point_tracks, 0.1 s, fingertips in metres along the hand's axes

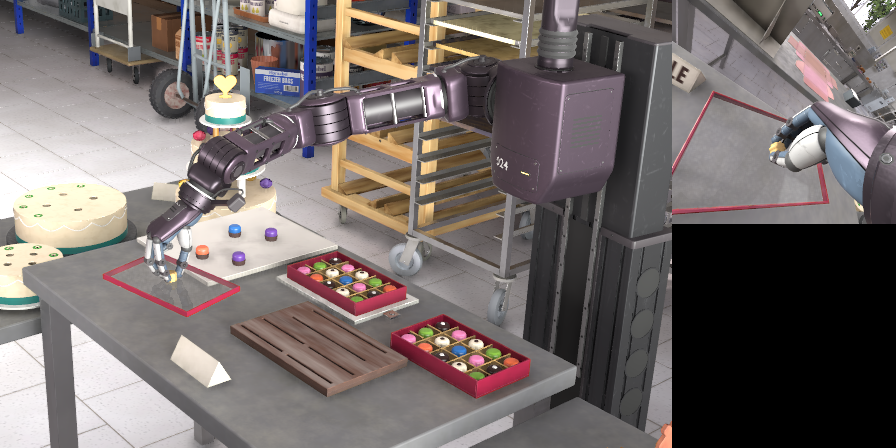R -270 79 1828, -3 93 37, -88 15 -45, 9, tips 13 26 105, 21 47 106, 5 49 105, -9 35 47, -18 35 43. Base. Camera 828, 3 -93 -37
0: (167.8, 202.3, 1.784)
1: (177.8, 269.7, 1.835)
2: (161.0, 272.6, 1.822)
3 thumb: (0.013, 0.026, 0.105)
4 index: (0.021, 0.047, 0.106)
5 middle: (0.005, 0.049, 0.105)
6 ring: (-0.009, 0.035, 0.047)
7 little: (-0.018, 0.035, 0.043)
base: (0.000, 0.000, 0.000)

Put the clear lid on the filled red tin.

0: (186.8, 196.8, 1.792)
1: (194.4, 264.4, 1.841)
2: (182.9, 266.4, 1.832)
3 thumb: (0.014, 0.037, 0.102)
4 index: (0.019, 0.041, 0.104)
5 middle: (0.005, 0.044, 0.103)
6 ring: (-0.009, 0.036, 0.047)
7 little: (-0.018, 0.034, 0.044)
